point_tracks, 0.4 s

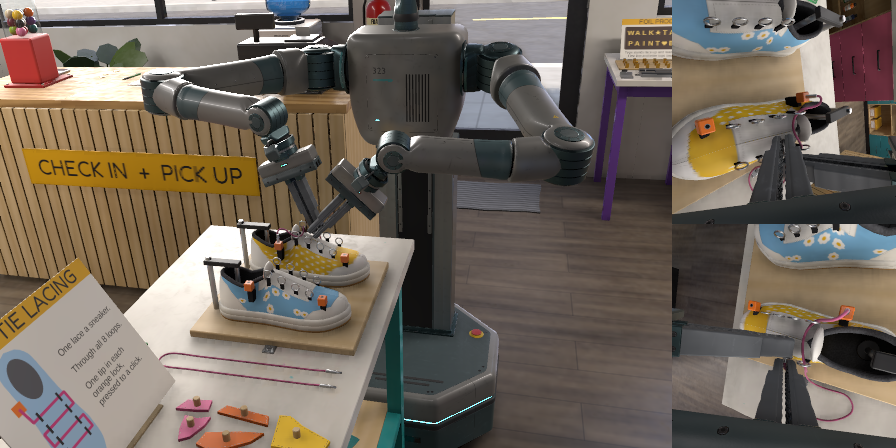R -46 -3 1458, 39 88 28, -89 28 36, 5. L -44 13 1430, -62 61 49, -74 -67 -12, 5. Base. Camera 1574, -6 -90 -43
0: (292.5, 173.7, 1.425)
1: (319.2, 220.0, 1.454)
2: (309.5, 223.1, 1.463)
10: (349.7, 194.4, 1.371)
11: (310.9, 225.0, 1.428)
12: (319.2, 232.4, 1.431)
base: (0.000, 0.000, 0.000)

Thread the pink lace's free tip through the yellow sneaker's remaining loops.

0: (291.8, 171.8, 1.424)
1: (321.5, 217.3, 1.450)
2: (306.0, 222.3, 1.465)
10: (349.4, 195.1, 1.368)
11: (311.4, 226.3, 1.426)
12: (318.1, 232.4, 1.428)
